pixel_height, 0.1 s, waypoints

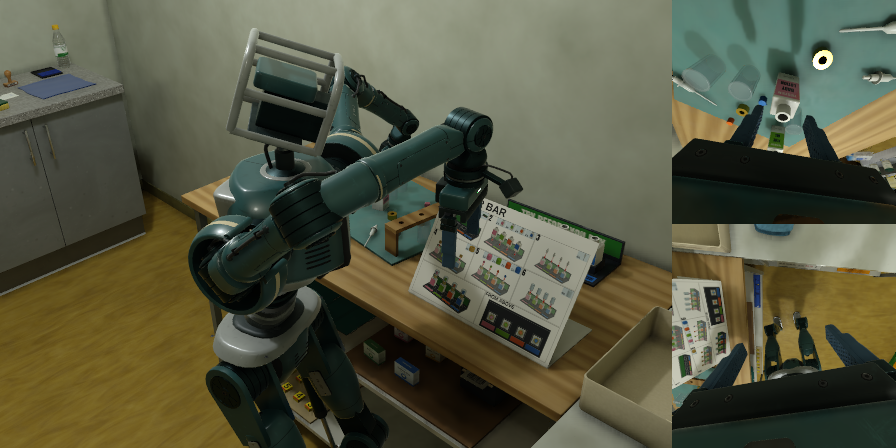R 189 627 1004, 0 100 0, -48 0 -88, 110. L 113 952 1927, -29 94 18, -53 0 -85, 56. Base. Camera 1073, -2 50 87, 100 4 0

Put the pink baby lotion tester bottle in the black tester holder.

R460242445 L380186082500499500500 B499500500
